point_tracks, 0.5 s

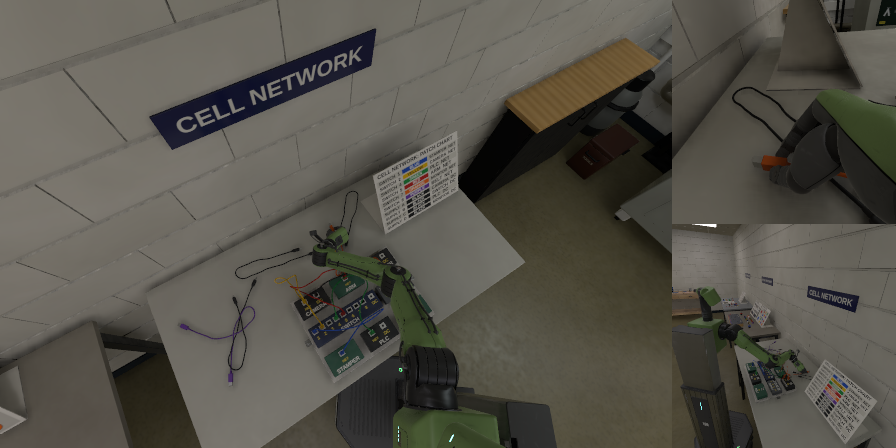R -11 25 1360, -25 -20 95, 92 -36 17, 1, tips 16 34 124, 17 56 125, 7 44 65, -10 42 57. Base. Camera 2116, 2 -42 -91
0: (339.9, 235.4, 1.247)
1: (330.1, 229.7, 1.358)
2: (334.7, 228.0, 1.362)
3: (0.016, 0.034, 0.124)
4: (0.017, 0.056, 0.125)
5: (0.007, 0.044, 0.065)
6: (-0.010, 0.042, 0.057)
base: (0.000, 0.000, 0.000)

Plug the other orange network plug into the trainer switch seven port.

0: (339.2, 231.0, 1.200)
1: (330.7, 225.3, 1.314)
2: (335.1, 223.0, 1.315)
3: (0.016, 0.043, 0.122)
4: (0.017, 0.047, 0.122)
5: (0.007, 0.045, 0.063)
6: (-0.010, 0.043, 0.056)
